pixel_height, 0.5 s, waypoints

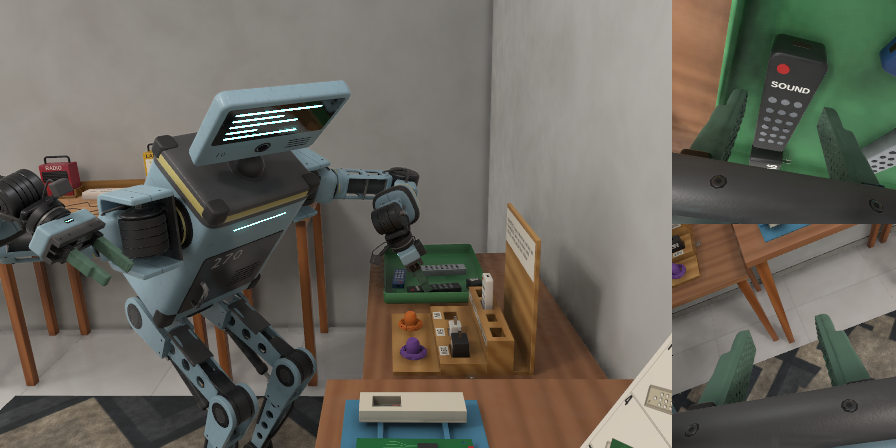R -384 323 871, 77 60 -22, -27 -1 -96, 50. L 203 603 1410, 43 90 4, -8 -1 100, 58. Base. Camera 643, -2 29 96, 100 5 0

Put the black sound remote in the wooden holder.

R113270319500500500500 L426287024500500500500 B500500500
